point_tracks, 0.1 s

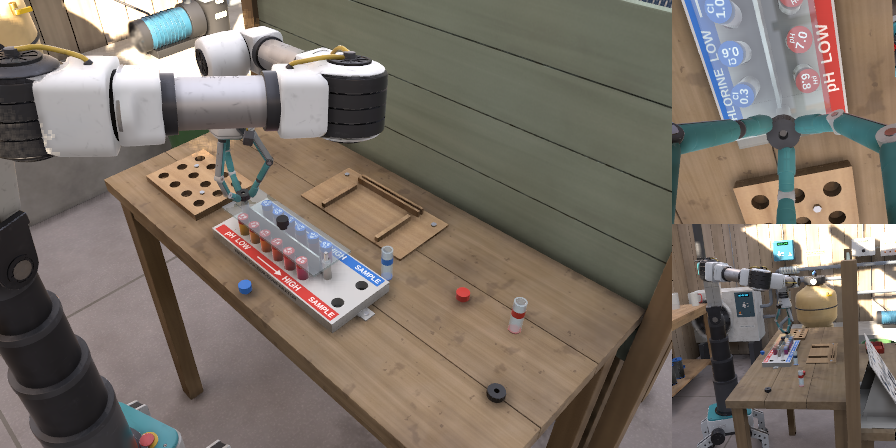R -189 -64 1223, 3 77 64, -100 3 1, 20, tips 0 -17 198, 14 8 198, -12 10 199. Base. Camera 814, -4 -77 -64
0: (233.5, 141.0, 1.147)
1: (251.5, 191.3, 1.223)
2: (231.9, 191.9, 1.223)
3: (0.000, -0.017, 0.198)
4: (0.014, 0.008, 0.198)
5: (-0.012, 0.010, 0.199)
base: (0.000, 0.000, 0.000)

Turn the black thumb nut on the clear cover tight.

0: (234.0, 140.9, 1.147)
1: (247.3, 193.7, 1.217)
2: (237.7, 189.3, 1.230)
3: (0.000, -0.015, 0.197)
4: (0.010, 0.006, 0.196)
5: (-0.009, 0.007, 0.197)
